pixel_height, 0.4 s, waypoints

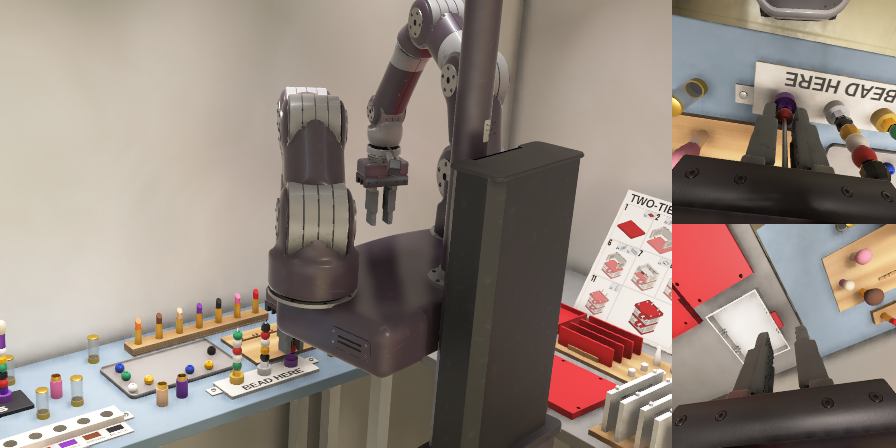R 122 661 1965, 0 100 -1, -93 0 -38, 26. L -43 852 1749, 0 100 0, -79 0 -61, 19. Base. Camera 902, 2 33 94, 100 -5 0

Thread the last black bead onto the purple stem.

R378217240 L290341055500501500508
